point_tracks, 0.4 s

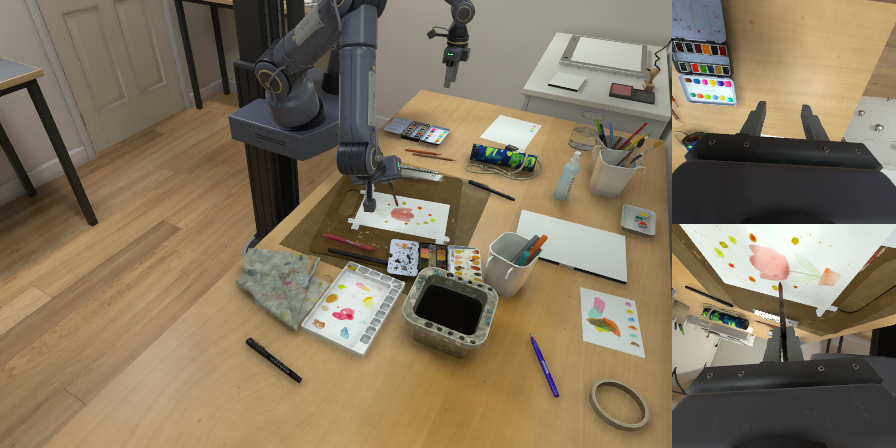R 130 -113 1093, 39 9 92, -92 12 38, 7. L 392 -490 1503, -1 78 63, 49 -55 68, 50. Base. Camera 1438, 1 -78 -63
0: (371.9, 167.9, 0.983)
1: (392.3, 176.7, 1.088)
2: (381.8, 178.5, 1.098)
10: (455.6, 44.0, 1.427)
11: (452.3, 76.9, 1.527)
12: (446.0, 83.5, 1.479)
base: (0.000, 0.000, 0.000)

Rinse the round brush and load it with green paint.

0: (369.9, 157.9, 0.972)
1: (392.2, 168.7, 1.074)
2: (384.4, 169.6, 1.083)
